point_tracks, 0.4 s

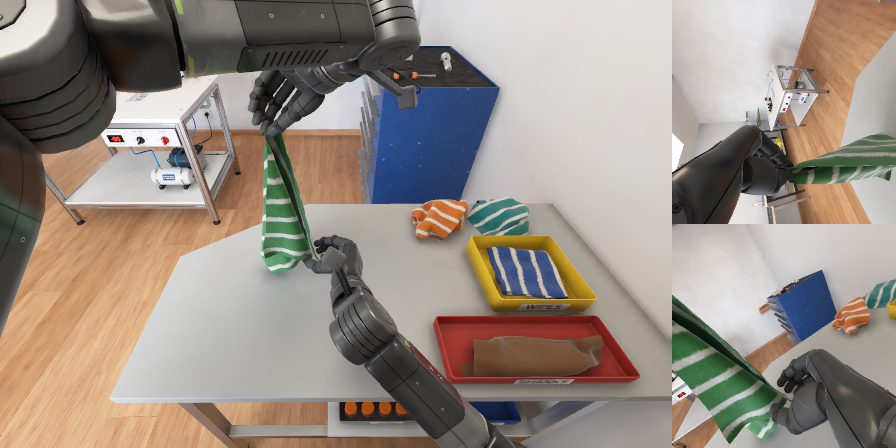R -43 55 589, -72 -9 69, 62 -54 57, 23, tips 15 27 124, 21 66 125, 4 64 125, -12 65 121, -28 67 109. L -99 -148 465, -67 65 36, 26 66 -70, 0, tips 14 -45 123, 20 -53 126, 5 -48 126, -13 -47 121, -27 -49 109. Base. Head 0 40. Camera 573, 0 -73 -68
0: (360.0, 261.6, 0.507)
1: (305.8, 257.4, 0.577)
2: (320.2, 244.5, 0.602)
3: (0.015, 0.027, 0.124)
4: (0.021, 0.066, 0.125)
5: (0.004, 0.064, 0.125)
6: (-0.012, 0.065, 0.121)
7: (-0.028, 0.067, 0.109)
10: (321.8, 64.5, 0.422)
11: (272.5, 131.7, 0.458)
12: (271.0, 126.1, 0.472)
13: (0.014, -0.045, 0.123)
14: (0.020, -0.053, 0.126)
15: (0.005, -0.048, 0.126)
16: (-0.013, -0.047, 0.121)
17: (-0.027, -0.049, 0.109)
base: (0.000, 0.000, 0.000)
head: (0.001, 0.697)

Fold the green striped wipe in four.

0: (360.0, 261.6, 0.507)
1: (307.7, 255.7, 0.580)
2: (318.3, 246.2, 0.599)
3: (0.015, 0.032, 0.124)
4: (0.021, 0.059, 0.125)
5: (0.004, 0.056, 0.125)
6: (-0.012, 0.057, 0.121)
7: (-0.028, 0.059, 0.109)
10: (321.9, 64.5, 0.422)
11: (272.5, 131.7, 0.458)
12: (271.1, 126.1, 0.472)
13: (0.018, -0.063, 0.114)
14: (0.020, -0.036, 0.120)
15: (0.005, -0.041, 0.122)
16: (-0.012, -0.047, 0.121)
